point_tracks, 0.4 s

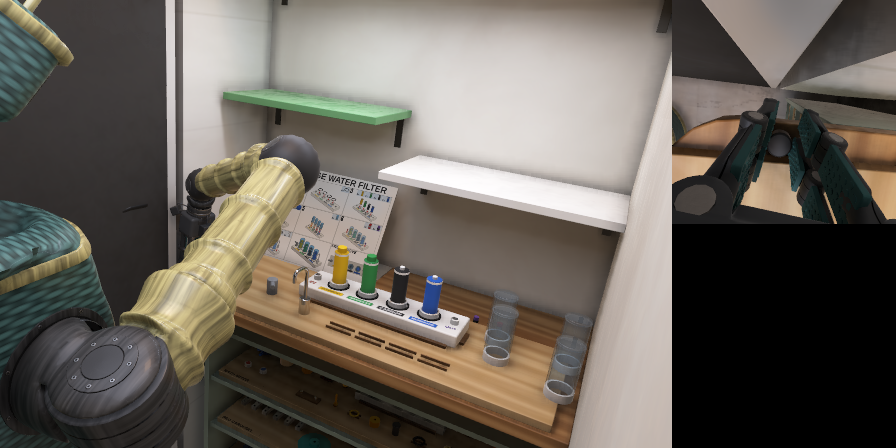R -405 96 1516, -25 86 44, 62 -21 75, 23. Base. Camera 1479, 9 -94 -33
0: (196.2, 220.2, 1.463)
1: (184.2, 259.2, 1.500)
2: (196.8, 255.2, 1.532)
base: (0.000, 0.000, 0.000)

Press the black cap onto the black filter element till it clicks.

0: (204.7, 199.0, 1.418)
1: (193.7, 239.3, 1.459)
2: (203.8, 236.6, 1.483)
